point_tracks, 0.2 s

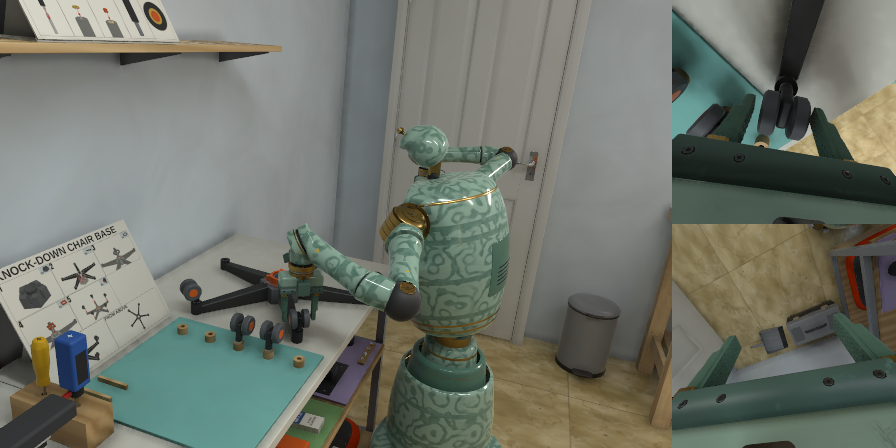R 353 -79 2250, -7 94 33, -53 25 -81, 110. L -98 241 1460, -7 95 32, 97 -1 25, 66. Base. Camera 791, 7 -94 -32
0: (425.6, 174.9, 2.210)
1: (428.2, 200.2, 2.302)
2: (415.4, 207.2, 2.197)
10: (300.2, 272.7, 1.422)
11: (313.7, 313.6, 1.471)
12: (281.7, 315.3, 1.449)
base: (0.000, 0.000, 0.000)

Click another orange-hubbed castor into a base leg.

0: (425.6, 175.0, 2.210)
1: (428.3, 200.2, 2.303)
2: (415.4, 207.2, 2.197)
10: (300.7, 260.3, 1.409)
11: (314.1, 301.7, 1.459)
12: (282.1, 303.8, 1.435)
